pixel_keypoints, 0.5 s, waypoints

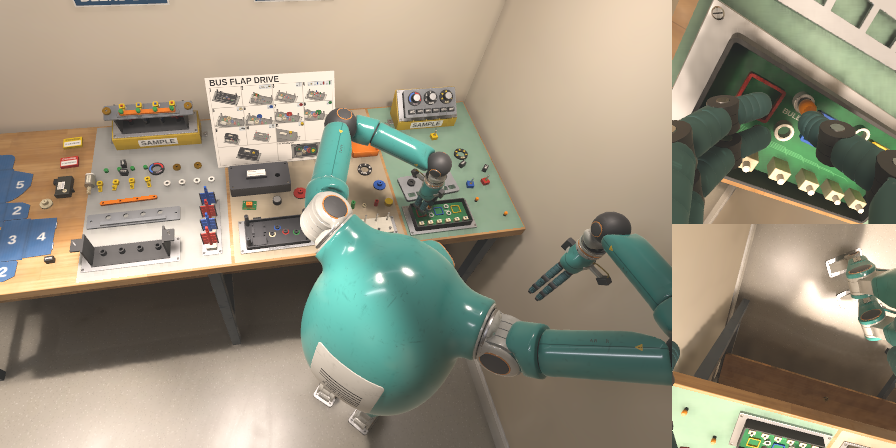R 560 139 1130, -8 55 83, -83 42 -36, 126, tips 0 -75 146, 12 74 147, -12 74 147. L 301 -61 1466, 4 46 89, 76 -60 27, 16, tips 0 17 146, 12 -16 146, -12 -15 146. Base. Camera 1217, 8 -55 -83

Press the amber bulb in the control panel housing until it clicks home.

R743545500 L592450515590474513585481515t500500500i500500500m500500500 B500500500
